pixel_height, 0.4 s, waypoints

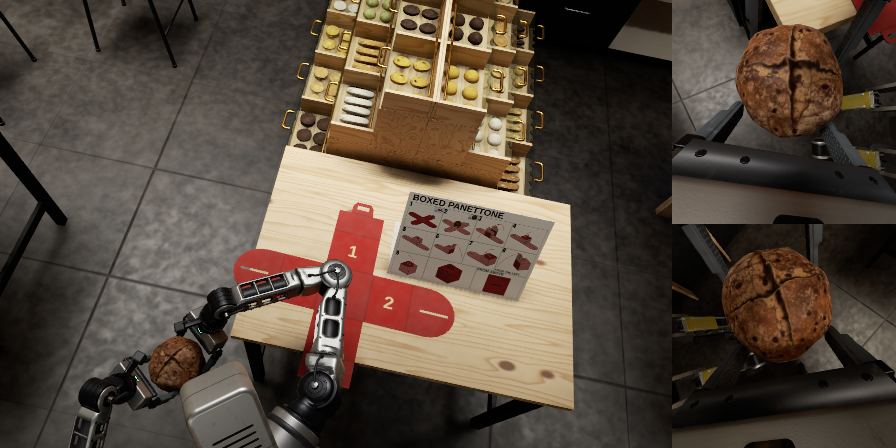R -256 1413 346, -41 84 -35, -66 0 76, 107. L -335 1413 277, 40 85 35, 66 0 -75, 107. Base. Camera 1539, 7 88 46, 100 -8 0

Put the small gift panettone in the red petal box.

R192351127500500501499 L159375127501500499499 B506500475
